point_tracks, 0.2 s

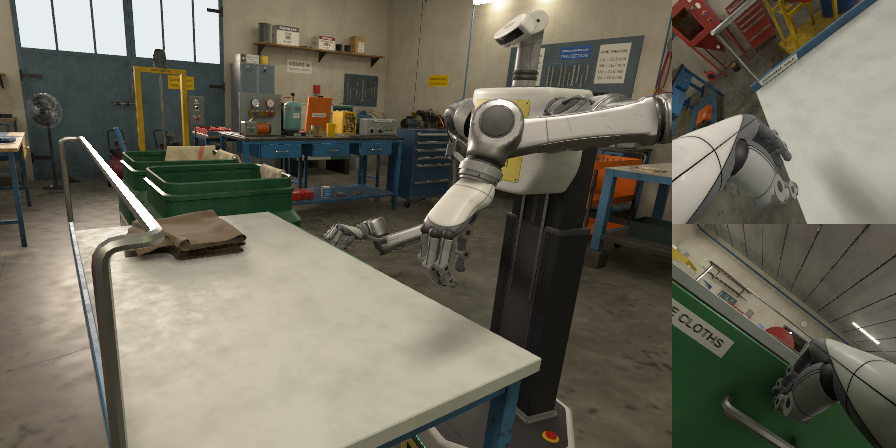R -24 98 1577, -65 73 -22, -53 -64 -55, 0, tips 17 42 133, 25 52 135, 6 50 133, -11 55 131. L 184 73 718, 17 90 40, 80 -36 47, 30, tips 15 -28 135, 24 -73 135, 7 -73 135, -11 -74 131. Base. Camera 1236, 4 -96 -26
0: (349.8, 226.0, 1.603)
1: (329.7, 252.1, 1.582)
2: (326.7, 248.7, 1.571)
3: (0.017, 0.042, 0.133)
4: (0.025, 0.052, 0.135)
5: (0.006, 0.050, 0.133)
6: (-0.011, 0.055, 0.131)
10: (443.0, 200.1, 0.670)
11: (458.4, 262.1, 0.729)
12: (437.6, 274.5, 0.706)
13: (0.015, -0.028, 0.135)
14: (0.024, -0.073, 0.135)
15: (0.007, -0.073, 0.135)
16: (-0.011, -0.074, 0.131)
base: (0.000, 0.000, 0.000)

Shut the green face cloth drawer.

0: (346.7, 226.4, 1.594)
1: (326.5, 252.7, 1.574)
2: (323.4, 249.3, 1.562)
3: (0.018, 0.046, 0.132)
4: (0.026, 0.054, 0.135)
5: (0.007, 0.054, 0.135)
10: (442.9, 200.4, 0.670)
11: (458.4, 262.4, 0.729)
12: (437.6, 274.8, 0.706)
13: (0.015, -0.028, 0.134)
14: (0.025, -0.073, 0.135)
16: (-0.011, -0.074, 0.132)
